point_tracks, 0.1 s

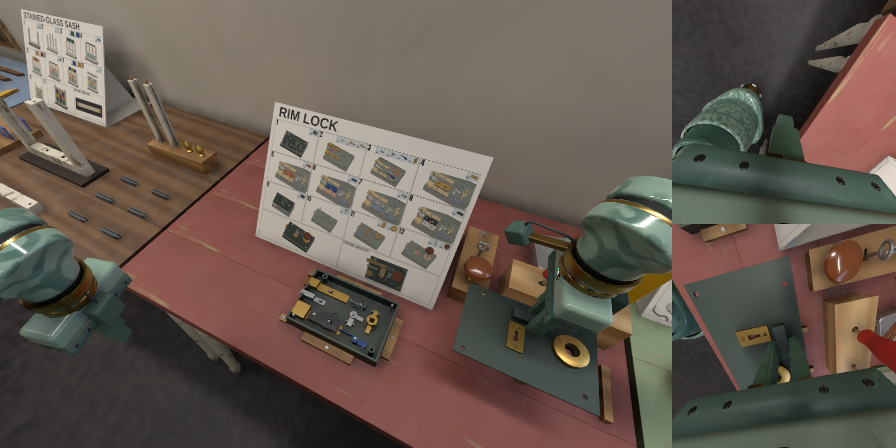R 293 138 450, 1 66 75, 45 -67 59, 16. L -333 168 477, 0 67 75, 21 -73 65, 0. Base. Head 0 48. Camera 565, 0 -67 -74
0: (586.9, 273.9, 0.360)
1: (536.2, 329.2, 0.439)
2: (537.9, 308.2, 0.460)
10: (69.0, 293.5, 0.388)
11: (123.1, 326.0, 0.484)
12: (114.4, 338.5, 0.471)
base: (0.000, 0.000, 0.000)
head: (0.000, 0.838)

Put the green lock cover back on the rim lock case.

0: (533.7, 270.4, 0.375)
1: (494.2, 320.0, 0.459)
2: (496.1, 308.7, 0.471)
10: (68.6, 293.7, 0.387)
11: (122.9, 326.2, 0.483)
12: (114.2, 338.8, 0.470)
